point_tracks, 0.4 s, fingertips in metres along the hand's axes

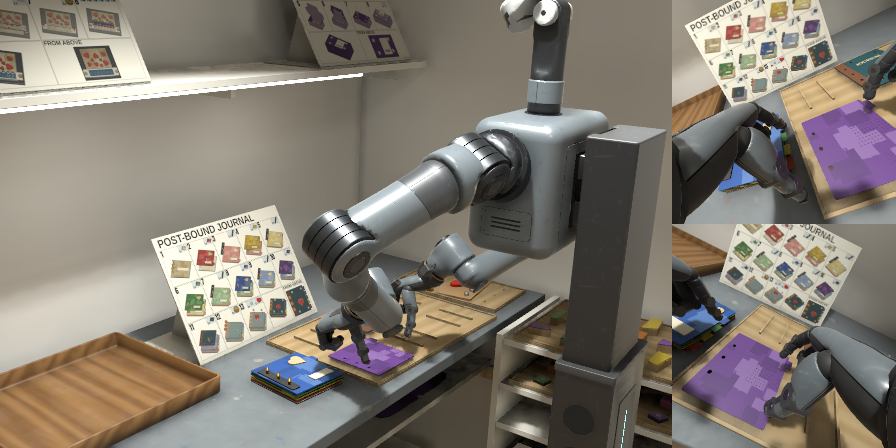R 129 232 1875, -20 98 7, -77 -20 60, 45, tips 17 4 124, 27 88 125, 6 44 75, -13 40 67. L 16 273 1756, 12 88 46, 83 16 -53, 63, tips 17 7 124, 28 -100 125, 6 -44 75, -13 -40 66. Base. Camera 806, 3 -96 -27
0: (402.0, 273.3, 1.866)
1: (403.3, 328.3, 1.855)
2: (380.0, 320.6, 1.895)
3 thumb: (0.017, 0.004, 0.124)
4 index: (0.027, 0.088, 0.125)
5 middle: (0.006, 0.044, 0.075)
6 ring: (-0.013, 0.040, 0.067)
10: (335.8, 303.9, 1.700)
11: (359.1, 355.4, 1.734)
12: (326.7, 346.0, 1.778)
13 thumb: (0.017, 0.007, 0.124)
14 index: (0.028, -0.100, 0.125)
15 middle: (0.006, -0.044, 0.075)
16 ring: (-0.013, -0.040, 0.066)
base: (0.000, 0.000, 0.000)

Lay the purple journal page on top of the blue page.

0: (412.7, 279.1, 1.885)
1: (411.6, 333.6, 1.872)
2: (390.5, 325.1, 1.917)
6 ring: (-0.013, 0.040, 0.066)
10: (343.4, 306.9, 1.715)
11: (366.4, 357.8, 1.748)
12: (334.0, 348.5, 1.792)
14 index: (0.028, -0.103, 0.125)
